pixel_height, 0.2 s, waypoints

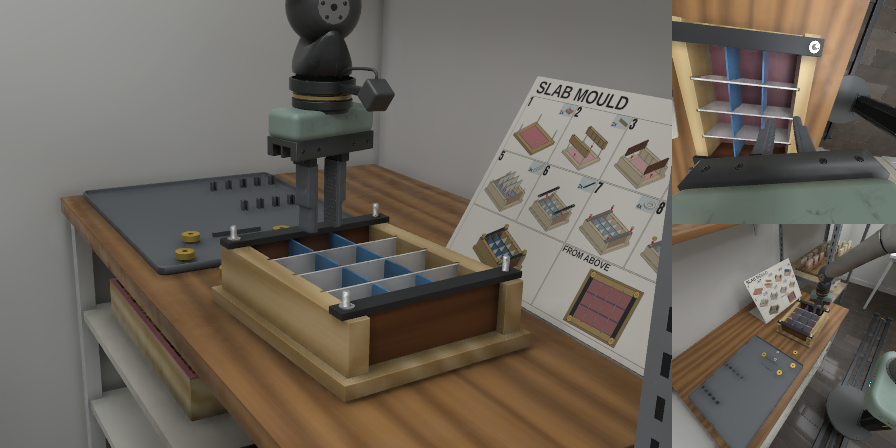R -13 253 869, 0 100 0, -73 0 -69, 25. Base. Camera 400, 0 29 96, 100 -2 0

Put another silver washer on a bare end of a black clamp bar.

R310205147500505500500 B500500500
